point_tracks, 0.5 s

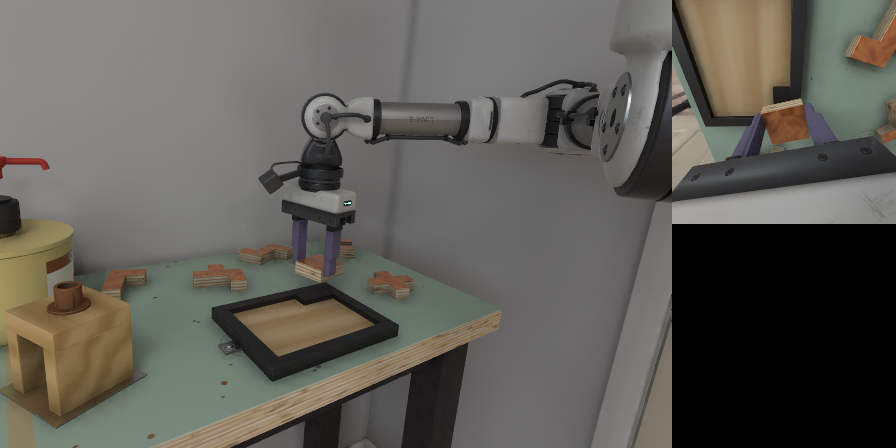R -35 60 671, -8 96 26, -77 -22 60, 54. Camera 299, 7 -97 -25
0: (318.2, 186.4, 0.640)
1: (330.9, 267.8, 0.649)
2: (296.4, 254.9, 0.693)

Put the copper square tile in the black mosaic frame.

0: (350.6, 207.9, 0.567)
1: (358.7, 299.8, 0.573)
2: (328.9, 282.7, 0.622)
